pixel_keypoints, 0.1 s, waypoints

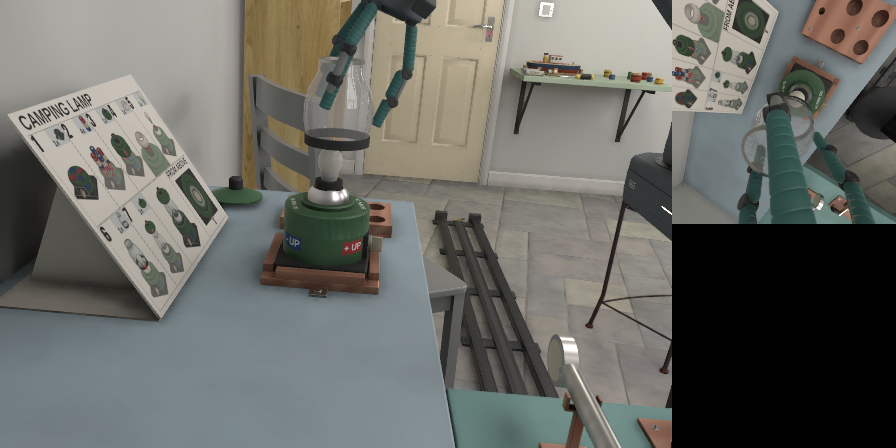R 9 -166 889, -41 87 28, 37 -12 92, 95. Camera 406, 7 -94 -34

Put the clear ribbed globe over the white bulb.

R533243553485358557509359543
